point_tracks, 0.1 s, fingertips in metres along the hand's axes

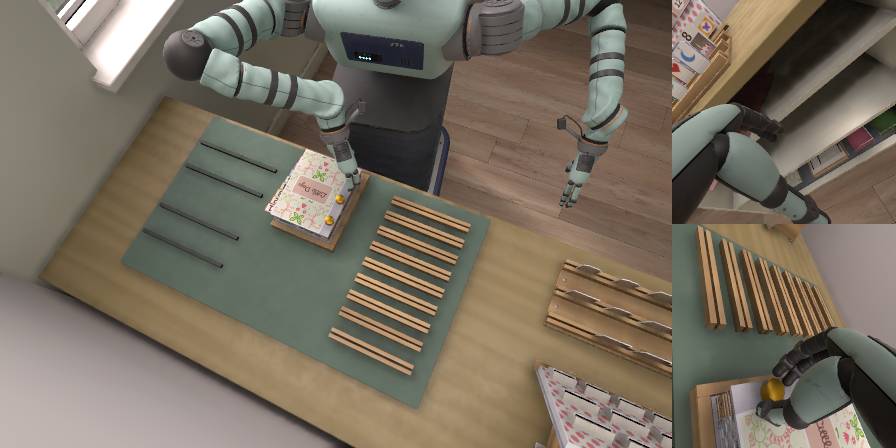R 36 -112 1102, 10 38 92, 26 88 -39, 27, tips 13 19 105, 18 59 105, 3 59 105. L 592 -96 1179, 10 37 92, 26 -91 33, 81, tips 13 10 103, 18 -89 104, 3 -90 105. Base. Camera 1832, -10 -37 -92
0: (346.0, 150.3, 0.991)
1: (347.2, 168.1, 1.111)
2: (352.5, 184.7, 1.093)
3 thumb: (0.013, 0.019, 0.105)
4 index: (0.018, 0.059, 0.105)
5 middle: (0.003, 0.059, 0.105)
10: (584.3, 162.7, 1.068)
11: (567.4, 168.5, 1.195)
12: (563.6, 202.9, 1.162)
13 thumb: (0.013, 0.010, 0.103)
14 index: (0.018, -0.089, 0.104)
15 middle: (0.003, -0.090, 0.105)
base: (0.000, 0.000, 0.000)

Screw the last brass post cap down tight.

0: (346.0, 150.5, 0.991)
1: (347.3, 168.5, 1.111)
2: (352.4, 184.6, 1.093)
3 thumb: (0.013, 0.022, 0.105)
5 middle: (0.003, 0.058, 0.105)
10: (584.3, 162.7, 1.067)
11: (567.3, 168.5, 1.195)
12: (563.6, 202.9, 1.162)
